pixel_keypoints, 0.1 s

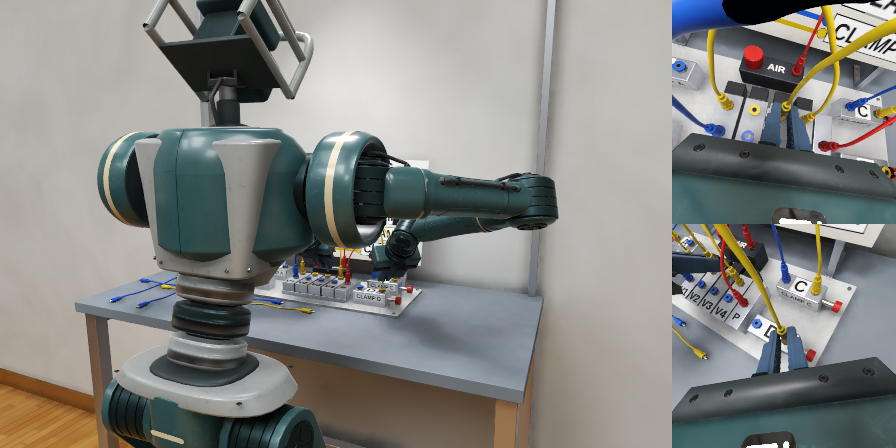R 122 131 1294, -18 54 82, 97 -6 26, 10. L -27 109 1421, 32 54 78, 91 6 -41, 10. Base. Camera 462, -1 -98 -19

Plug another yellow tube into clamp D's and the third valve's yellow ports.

R560545501542581502550580500 L474528502492561503486560500
